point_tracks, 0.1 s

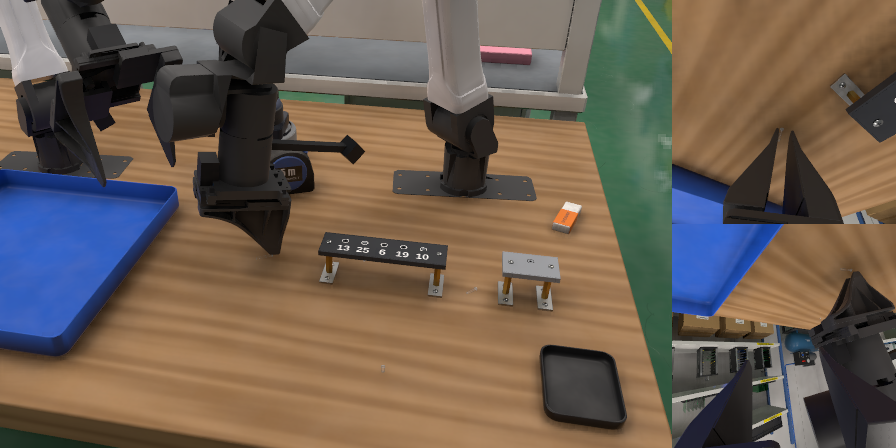R -214 -63 703, 48 86 -20, 79 -31 53, 75. L -74 22 784, -14 86 49, 30 51 -81, 13. Camera 469, 0 -84 -55
0: (90.3, 73.8, 0.728)
1: (91.4, 176.7, 0.678)
2: (175.7, 153.1, 0.728)
10: (283.3, 149.7, 0.725)
11: (275.9, 248.9, 0.771)
12: (269.8, 234.3, 0.797)

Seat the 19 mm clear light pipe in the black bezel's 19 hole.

0: (90.2, 73.8, 0.728)
1: (91.4, 176.7, 0.678)
2: (175.7, 153.0, 0.728)
10: (284.0, 152.5, 0.728)
11: (276.8, 251.2, 0.774)
12: (270.7, 236.5, 0.801)
